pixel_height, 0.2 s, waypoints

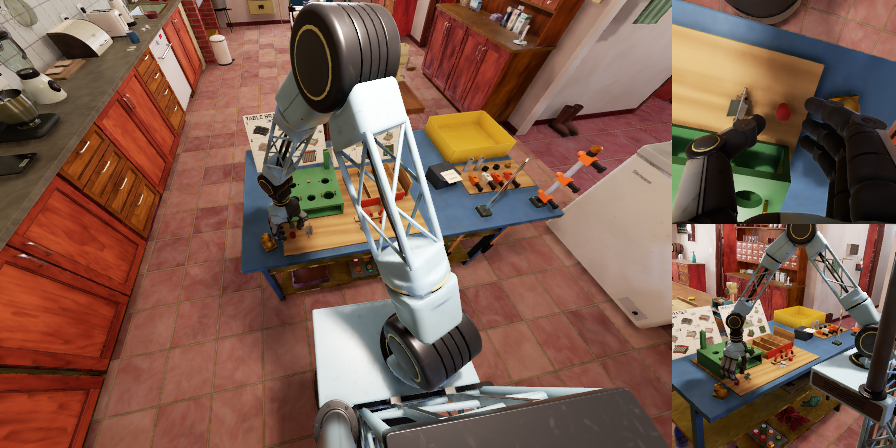R -188 788 527, 1 100 0, -93 1 -37, 49, tips 0 -37 176, 30 35 178, 0 35 178, -30 35 178. Base. Camera 860, 0 82 57, 100 0 0

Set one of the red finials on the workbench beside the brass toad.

R290228070500500500501t500500500i500500500m500500500r500500500 B500500500
